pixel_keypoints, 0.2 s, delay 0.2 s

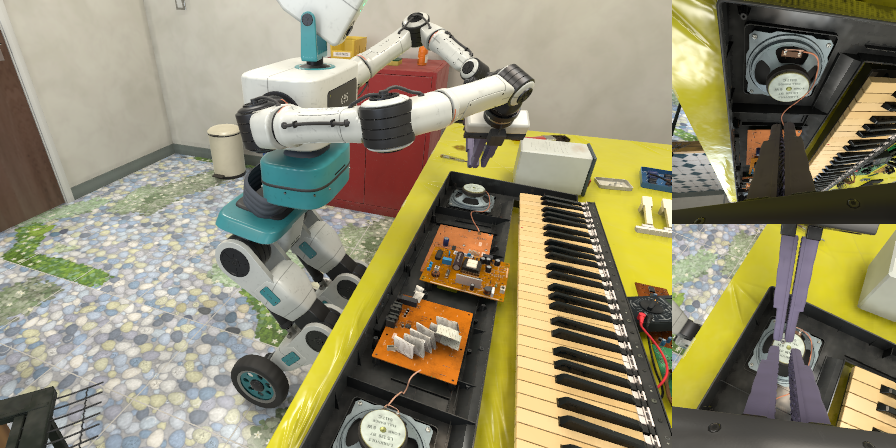R 360 -159 1019, 7 43 90, 99 5 -10, 12. L 362 -162 1070, -7 98 -16, 99 5 -11, 3. Base. Camera 516, 0 -87 -50

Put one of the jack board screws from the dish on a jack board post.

R654360500634405500648406500 L636344498642408495630407496 B500500500
